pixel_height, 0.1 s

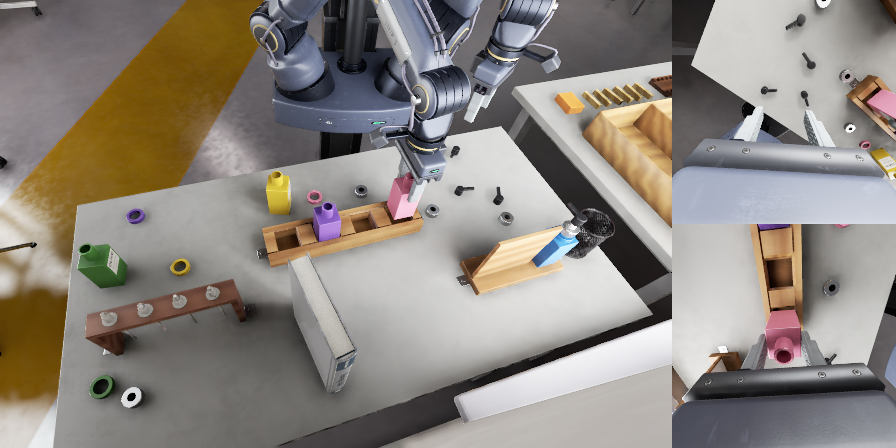R 178 561 477, 0 100 0, -29 0 96, 46. L 343 503 662, 0 100 0, -64 0 -77, 59. Base. Camera 693, 4 83 56, 100 -5 0

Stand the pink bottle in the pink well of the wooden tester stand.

R405189121500500500494
